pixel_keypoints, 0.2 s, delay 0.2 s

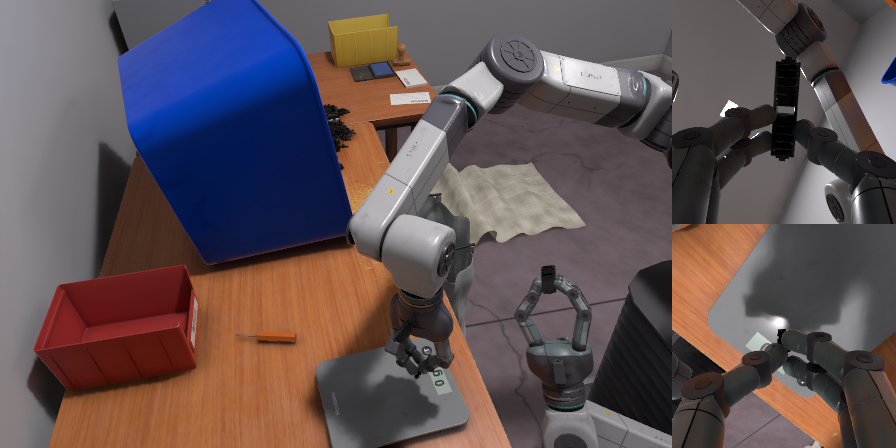R 130 217 781, 10 78 61, -83 -27 48, 0, tips 0 -6 144, 12 7 146, -12 6 146. L 321 96 758, -16 -99 -7, -89 11 44, 12, tips 0 15 145, 12 -14 146, -12 -14 146. Camera 1512, -8 -76 -64

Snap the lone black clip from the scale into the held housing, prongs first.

R591546439602645434590640435t500507497i500495498m500495498 L721708500704594497719592504t500475487i500519491m500520491
